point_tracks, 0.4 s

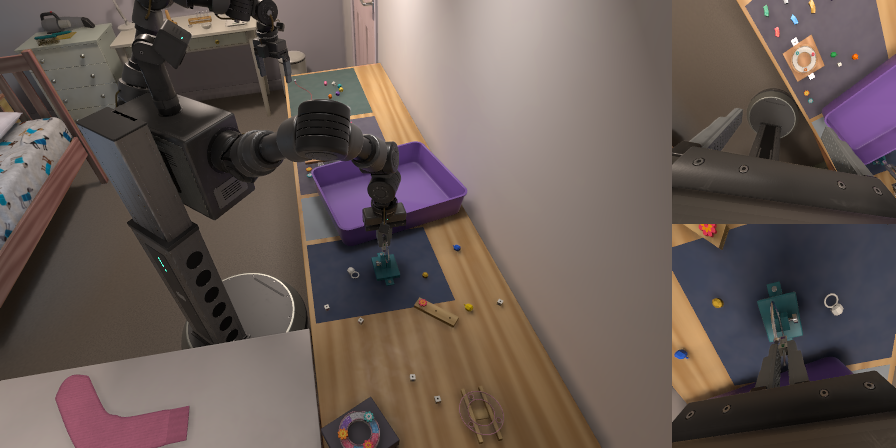R 137 50 1139, 8 72 69, -99 16 -5, 11. L -209 -512 1373, 8 72 69, 81 36 -47, 110. Base. Camera 926, -8 -72 -69
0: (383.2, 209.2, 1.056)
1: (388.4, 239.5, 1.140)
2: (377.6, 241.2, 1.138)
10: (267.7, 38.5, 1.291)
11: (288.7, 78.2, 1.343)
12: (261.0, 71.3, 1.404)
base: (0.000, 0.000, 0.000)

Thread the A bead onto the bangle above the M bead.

0: (383.1, 212.7, 1.066)
1: (390.9, 242.3, 1.149)
2: (375.1, 244.8, 1.147)
10: (267.6, 38.5, 1.291)
11: (288.6, 78.2, 1.343)
12: (260.9, 71.3, 1.404)
